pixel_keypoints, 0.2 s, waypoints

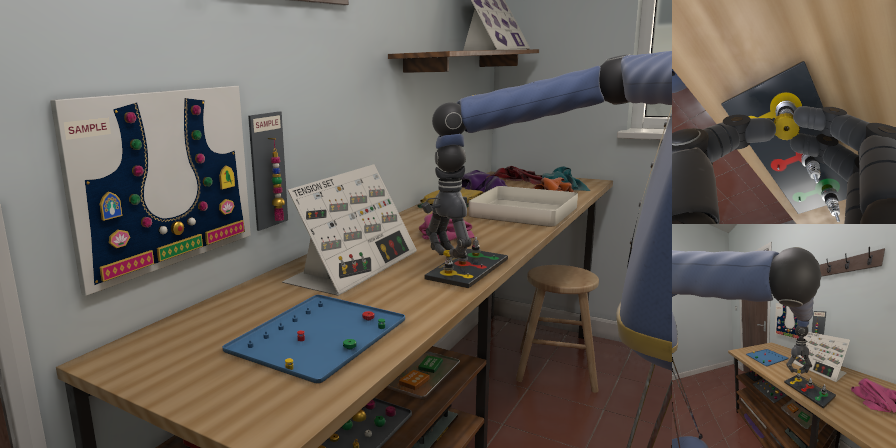R 305 82 1605, 4 96 26, -40 -22 89, 15, tips 0 -20 157, 15 19 160, -15 18 160. Camera 581, -4 -96 -26

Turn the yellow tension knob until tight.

R612480500613546504610543496t500503499i500496498m500496498
